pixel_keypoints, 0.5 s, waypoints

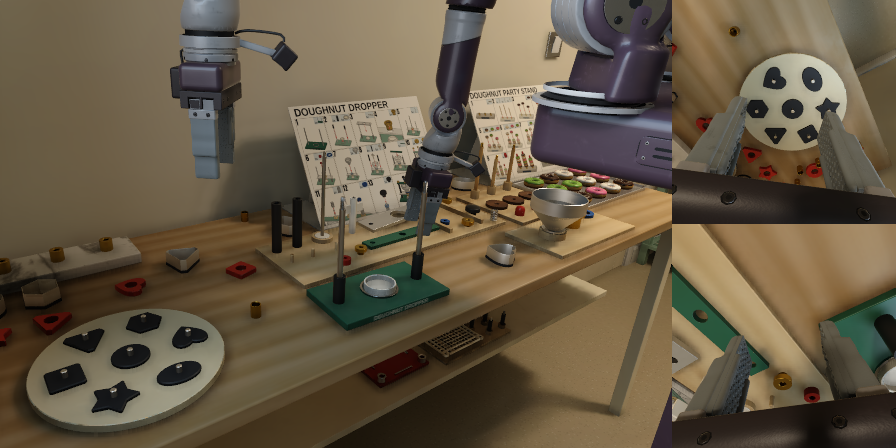R 167 -4 1053, -18 90 40, 21 43 -88, 59. L -153 -81 659, -4 92 38, -7 38 -92, 61. Base. Camera 480, 3 -92 -38

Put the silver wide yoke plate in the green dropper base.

R581403535568475531583496534 L375259498 B500500500
